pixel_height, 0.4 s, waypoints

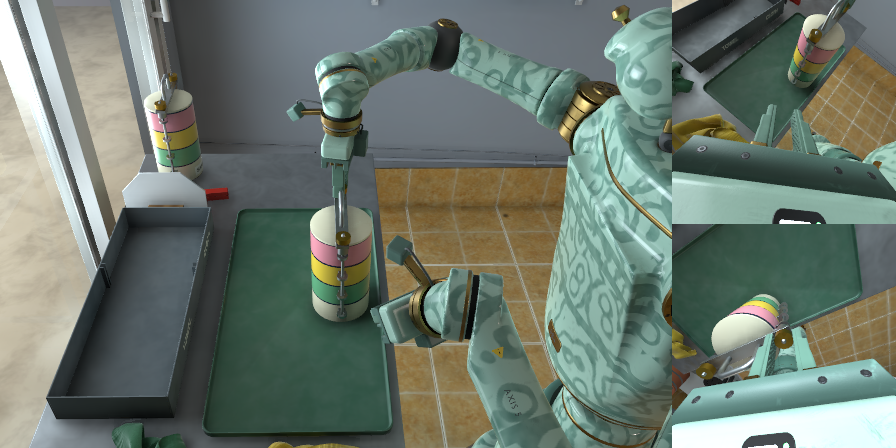R 11 667 912, 0 100 0, 19 0 98, 24. L 76 644 588, -35 71 62, 87 0 50, 22. Base. Camera 906, 0 64 77, 100 0 0

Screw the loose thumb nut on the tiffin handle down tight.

R340185239500598500476 L388310261 B500500500
